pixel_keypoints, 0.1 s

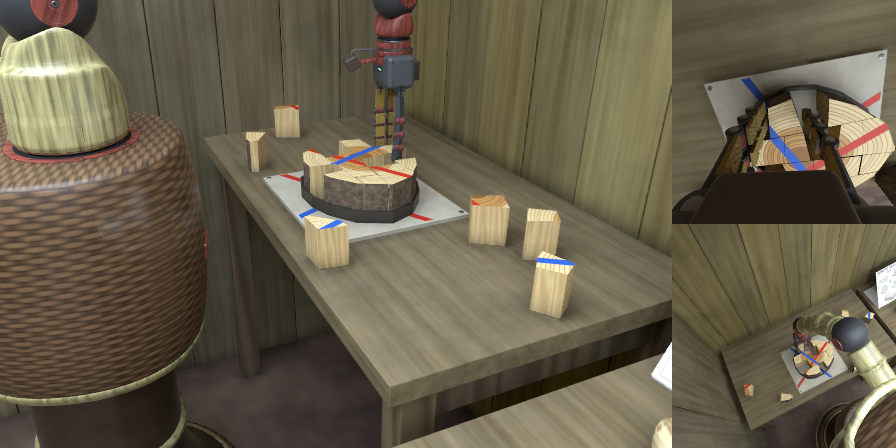R 108 -153 1225, 2 90 44, 27 42 -87, 52. Base. Camera 497, -1 -90 -44

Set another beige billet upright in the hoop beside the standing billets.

R555289498547371500560390496 B500500500
